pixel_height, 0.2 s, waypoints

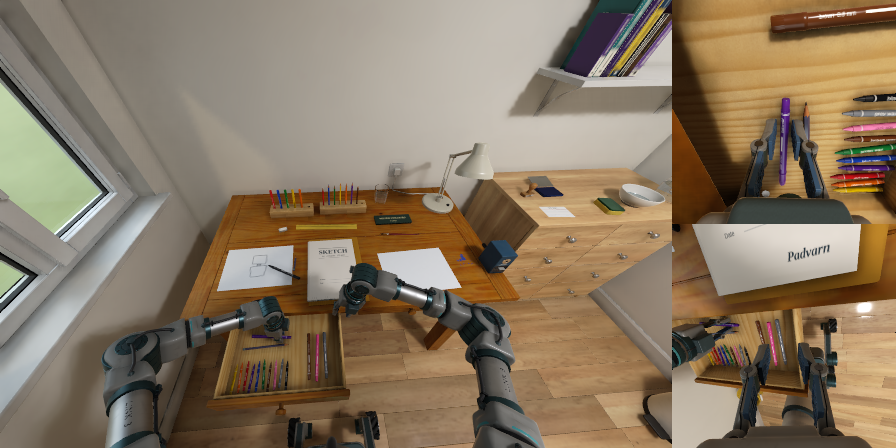R 22 745 334, -26 97 2, 97 26 -4, 36. L -213 909 311, -1 100 -1, -3 -1 -100, 19. Base. Camera 926, 0 70 71, 100 0 0

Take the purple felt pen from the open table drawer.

R341310181 L279335018500500500481 B500500500
